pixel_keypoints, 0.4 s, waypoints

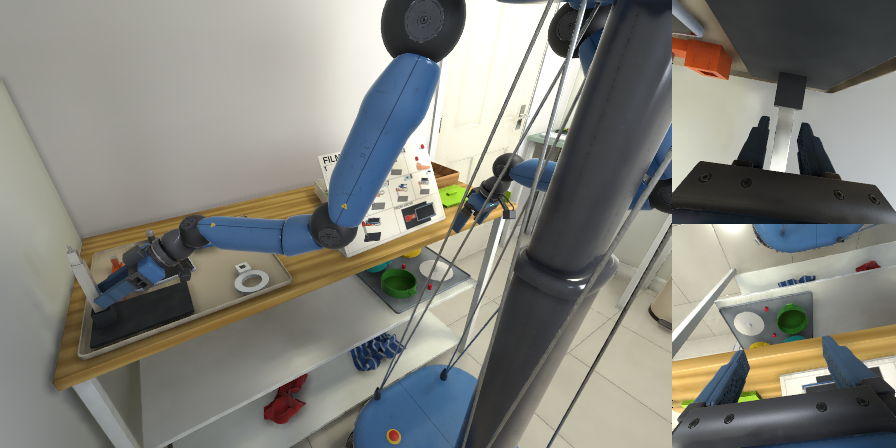R 418 -2 991, -17 66 73, -86 26 -44, 94. L -488 148 662, -78 59 -20, 51 42 -75, 37. Base. Camera 538, -1 -87 -50

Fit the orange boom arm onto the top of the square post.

R650457500 L332527512286594512286567524 B500500500
